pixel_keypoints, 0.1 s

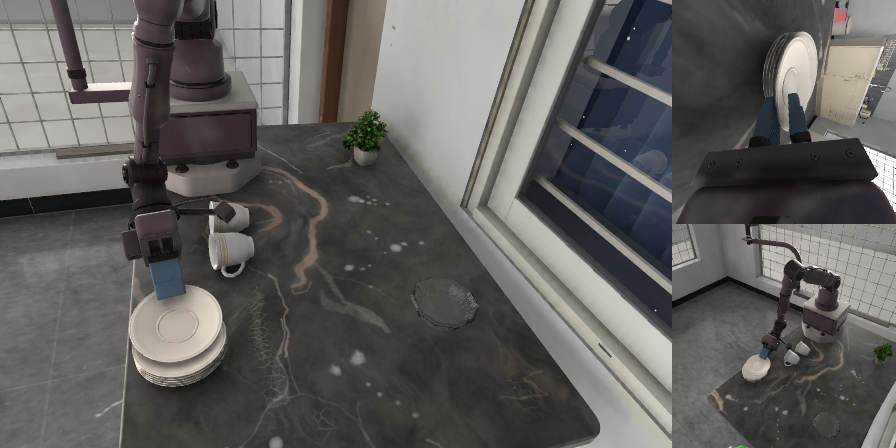R -234 93 656, 28 93 -22, 31 -30 -90, 14. Camera 1302, 9 -78 -61

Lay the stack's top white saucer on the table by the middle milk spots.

R318478501335598491334595511
